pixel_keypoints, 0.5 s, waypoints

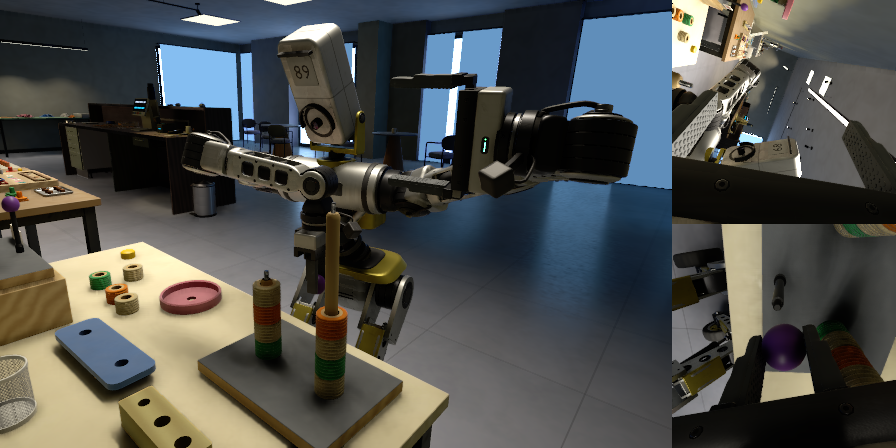R -38 122 843, -2 96 28, -42 24 -87, 33. L 80 -112 511, -86 -18 48, -3 -92 -40, 110. Base. Camera 533, 2 -96 -28

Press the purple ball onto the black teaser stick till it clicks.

R491506489494584484486596494 L664376500 B500500500
